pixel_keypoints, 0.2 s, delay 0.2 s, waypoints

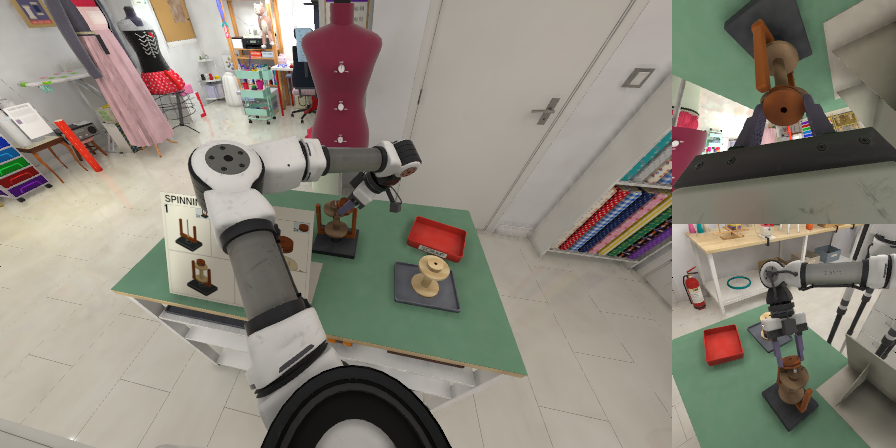R 33 -57 670, -53 40 75, -46 61 -64, 52. Camera 612, 0 -72 -69

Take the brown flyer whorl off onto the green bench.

R538431480516457479507474488
